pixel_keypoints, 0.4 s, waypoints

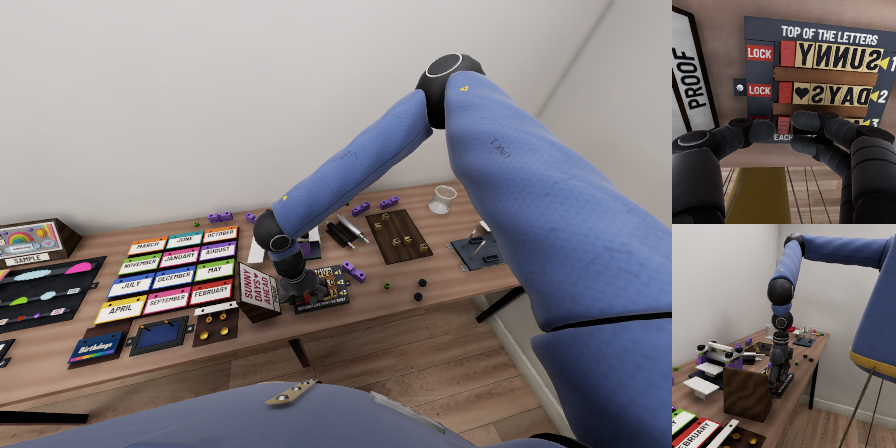R -96 248 743, 7 63 77, 97 -21 8, 17, tips 0 -21 159, 15 18 160, -15 19 159. Base. Camera 755, 0 -67 -74

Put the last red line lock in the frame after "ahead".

R463585497465611497479606496t500500500i500503501m500502501 B500500500
